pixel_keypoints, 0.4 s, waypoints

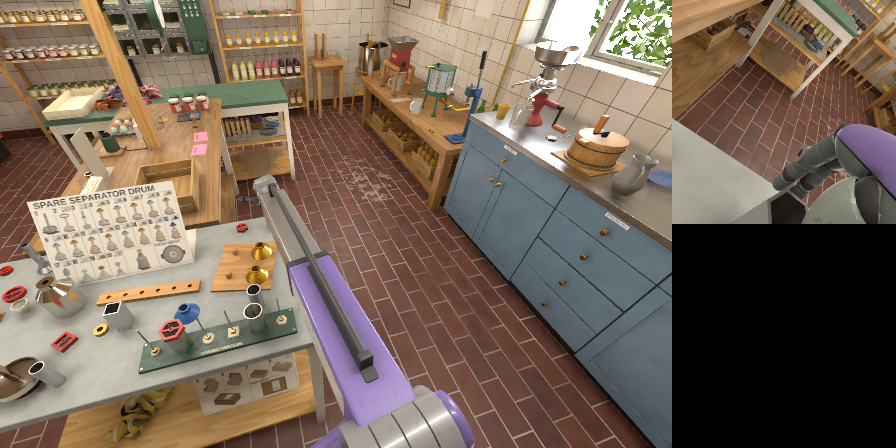R -263 -43 1176, 0 75 67, -17 -66 73, 50, tips 15 15 122, 24 80 123, 6 80 123, -9 31 78, -18 32 70. Base. Camera 833, 0 -74 -67

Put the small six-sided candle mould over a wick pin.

R429445500434489504433475496t500505500i500495500m500494500r500500500l500500500 B500500500
